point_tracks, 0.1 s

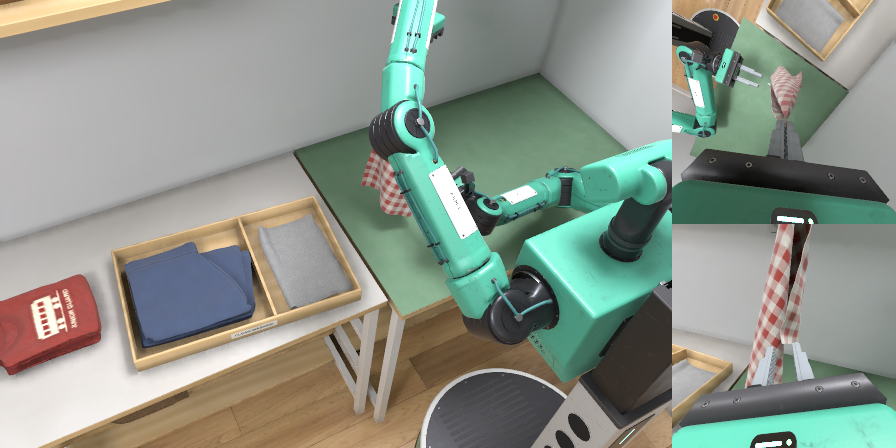R 234 -148 1590, -60 -63 50, 77 -63 12, 25. L 179 -388 1432, -2 65 76, -75 -52 42, 2. Base. Camera 2166, 3 -64 -76
0: (457.4, 193.7, 1.530)
1: (418.7, 171.1, 1.588)
2: (431.7, 160.3, 1.593)
10: (418.4, 9.6, 1.340)
11: (408.2, 54.6, 1.436)
12: (415.6, 58.4, 1.427)
base: (0.000, 0.000, 0.000)

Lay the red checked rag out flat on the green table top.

0: (456.4, 192.8, 1.531)
1: (417.7, 170.3, 1.589)
2: (430.7, 159.5, 1.594)
10: (418.5, 9.5, 1.340)
11: (408.4, 54.7, 1.436)
12: (415.4, 58.2, 1.427)
